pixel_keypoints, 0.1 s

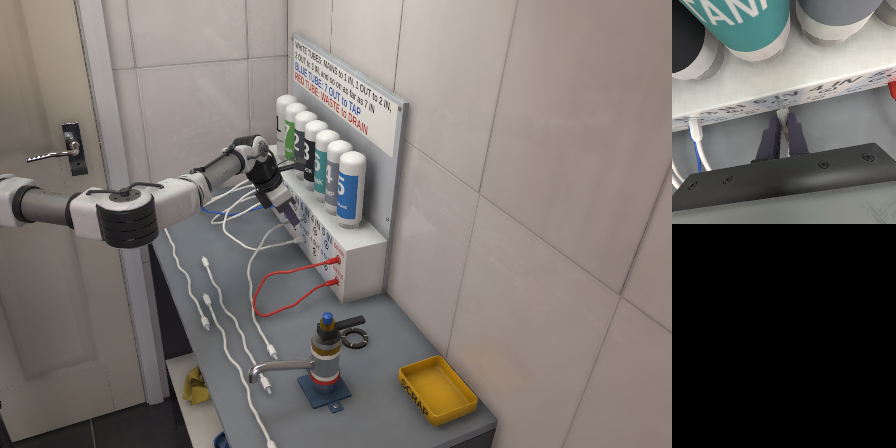R -107 -14 1434, 38 67 64, 43 49 -76, 12. Base. Camera 856, 5 -85 -52

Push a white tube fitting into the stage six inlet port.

R440438504460486501463492507 B500500500
